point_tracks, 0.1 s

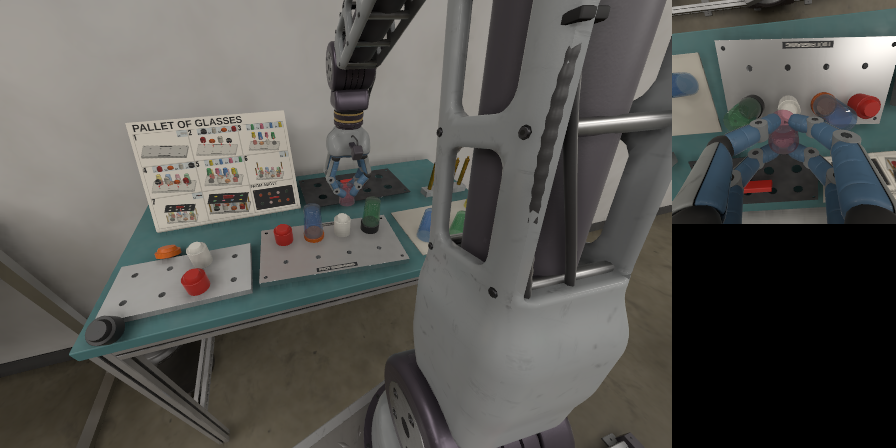R 26 -88 597, 0 77 64, -98 14 -16, 7, tips 20 -11 144, 18 13 145, -18 11 145, -18 -13 145. Base. Camera 467, 0 -77 -64
0: (346.9, 138.1, 0.521)
1: (351.0, 186.2, 0.600)
2: (340.1, 187.5, 0.595)
3: (0.020, -0.011, 0.144)
4: (0.018, 0.013, 0.145)
5: (-0.018, 0.011, 0.145)
6: (-0.018, -0.013, 0.145)
base: (0.000, 0.000, 0.000)

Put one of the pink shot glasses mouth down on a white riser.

0: (343.3, 150.4, 0.535)
1: (346.0, 196.0, 0.613)
2: (338.2, 196.9, 0.610)
3: (0.018, 0.007, 0.134)
4: (0.019, -0.017, 0.127)
5: (-0.018, -0.018, 0.126)
6: (-0.018, 0.018, 0.127)
